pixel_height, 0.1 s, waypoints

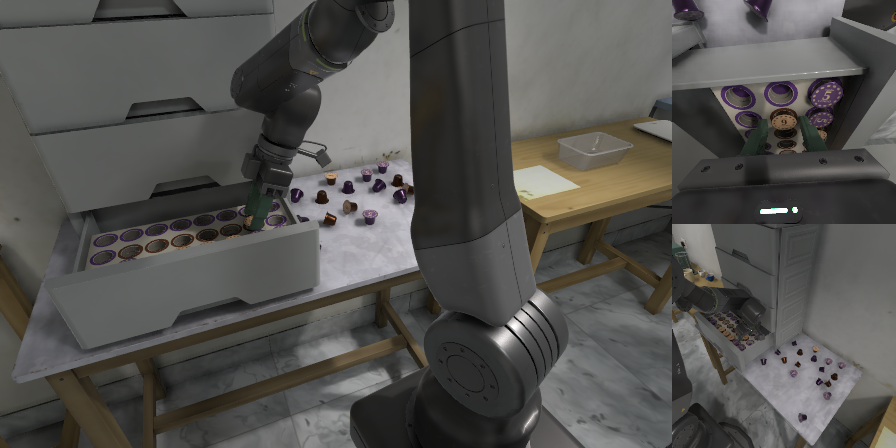R -157 401 608, -38 91 -15, 37 0 -93, 45. Base. Camera 536, 0 57 82, 100 1 0

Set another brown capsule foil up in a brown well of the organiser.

R252215136501500499500 B500500500
